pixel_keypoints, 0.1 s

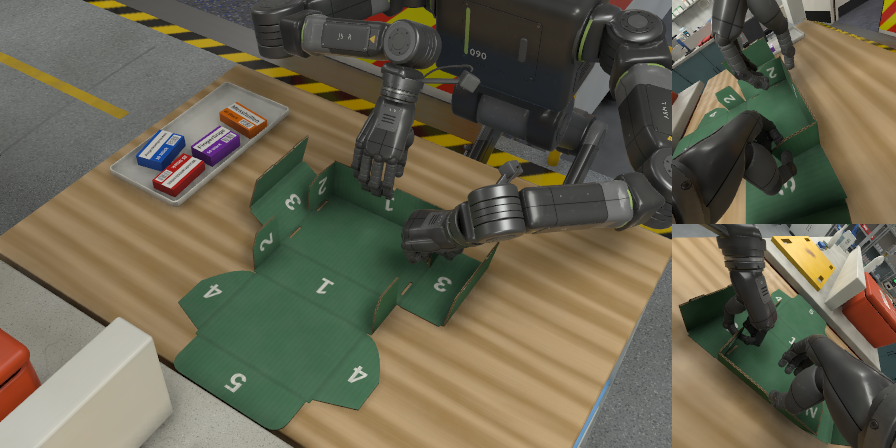R 92 -70 1266, 3 67 74, -43 68 -60, 36, tips 15 19 124, 21 72 126, 4 68 126, -12 71 122, -27 72 109. L 154 50 1254, 9 58 81, 86 36 -36, 0, tips 22 -37 106, 19 -51 107, 6 -45 61, -10 -43 56, -22 -42 51. Base. Camera 953, 0 -71 -71

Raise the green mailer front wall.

R562357524568424520554450527t500505500i500494500m500494500r500495500l500495500 L594483506599552505588545505t498481489i505518487m501500502r500500501l500500500
